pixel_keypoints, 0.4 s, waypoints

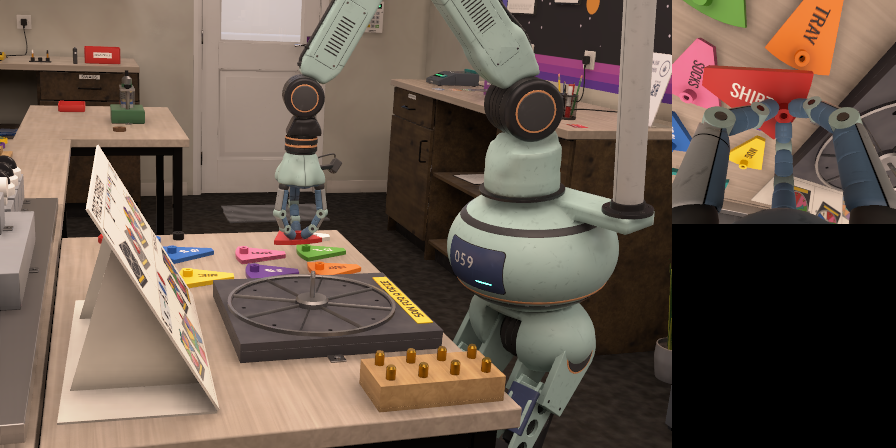R -72 12 1555, -5 96 26, 24 26 -93, 12, tips 0 -14 146, 12 7 146, -13 7 146. Base. Camera 500, 5 -97 -26

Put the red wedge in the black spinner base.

R497431443489528439498532449t500507497i490495495m510495495 B500500500
